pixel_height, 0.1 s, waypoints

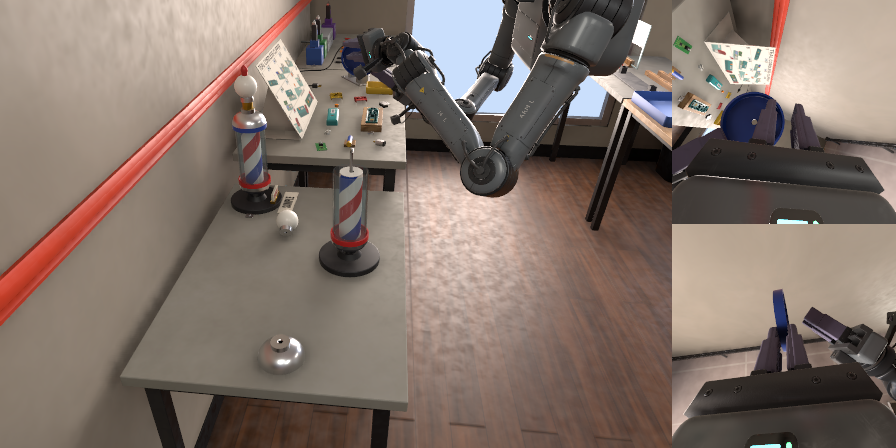R 116 377 1396, -83 -55 0, -8 12 -99, 13. L 41 308 1339, -58 15 80, -31 -95 -4, 24. Base. Camera 822, 0 54 84, 100 0 0

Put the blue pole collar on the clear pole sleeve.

R374059476524498495487 L346070479477493512500 B500500500
